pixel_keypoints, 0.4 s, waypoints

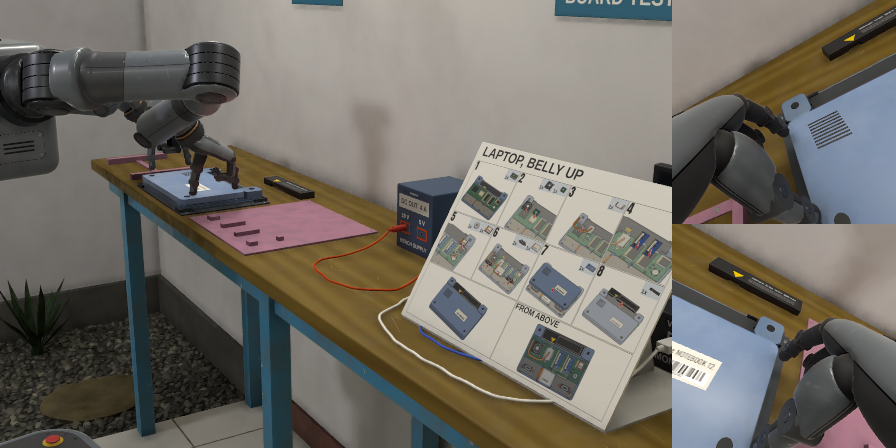R -268 -83 1900, -6 91 42, 92 -11 38, 56, tips 17 -3 124, 28 96 125, 6 43 75, -13 40 66. L -424 -158 2160, 9 98 15, -81 16 -56, 53, tips 22 0 125, 28 -96 126, 6 -44 75, -13 -40 66. Base. Camera 490, 0 -96 -27

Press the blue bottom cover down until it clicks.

R370358527354439518390434519t500500500i500500500m500500500r500500500 L335340477325414483354408485t495504499i500501500m500500500r500500500 B500500500
